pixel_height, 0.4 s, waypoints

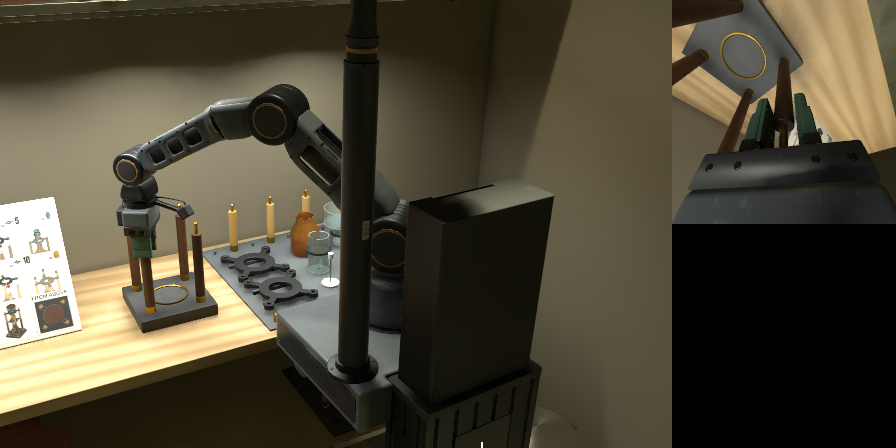R -398 687 1383, 0 100 0, -1 0 -100, 26. Base. Camera 880, 1 41 91, 100 -2 0

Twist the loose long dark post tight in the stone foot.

R144247193500478500510
